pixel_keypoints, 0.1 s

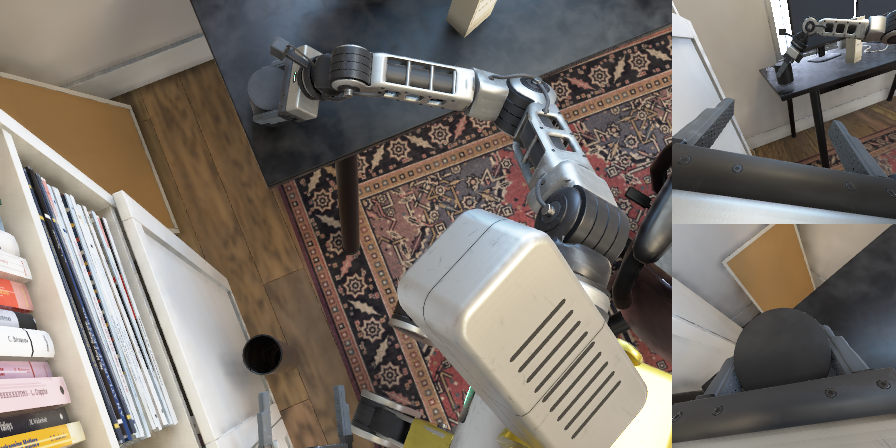R -123 -224 1206, -70 5 71, 13 -97 20, 78. L -50 258 1034, -10 -96 27, 91 2 42, 110. Camera 1958, 1 -20 -98

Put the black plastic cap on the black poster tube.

R476307482426368481429296481 L473871500
